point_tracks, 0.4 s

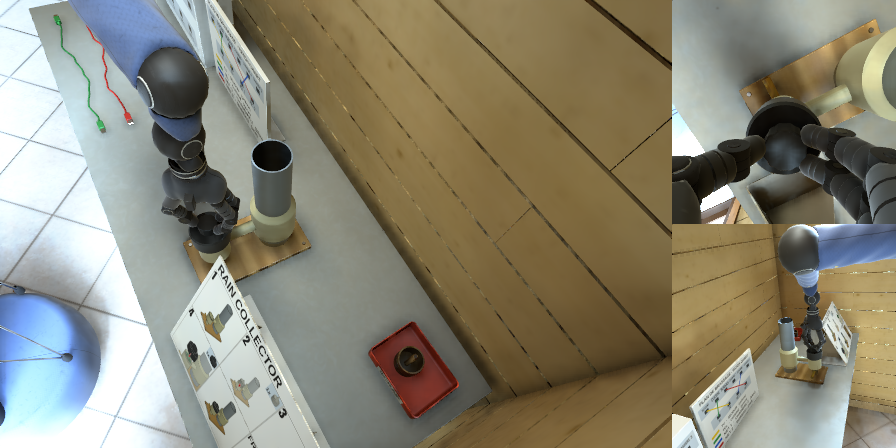R -268 -7 865, -11 49 86, 99 6 9, 30, tips 0 -28 175, 15 24 176, -15 26 177. Base. Camera 971, 12 -49 -87
0: (195.0, 187.1, 0.762)
1: (192.8, 219.0, 0.863)
2: (217.7, 220.6, 0.868)
3: (0.000, -0.028, 0.175)
4: (0.015, 0.024, 0.176)
5: (-0.015, 0.026, 0.177)
base: (0.000, 0.000, 0.000)

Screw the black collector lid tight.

0: (195.9, 186.8, 0.762)
1: (200.4, 214.2, 0.871)
2: (211.8, 224.8, 0.862)
3: (0.000, 0.000, 0.164)
4: (0.015, 0.006, 0.170)
5: (-0.015, 0.006, 0.170)
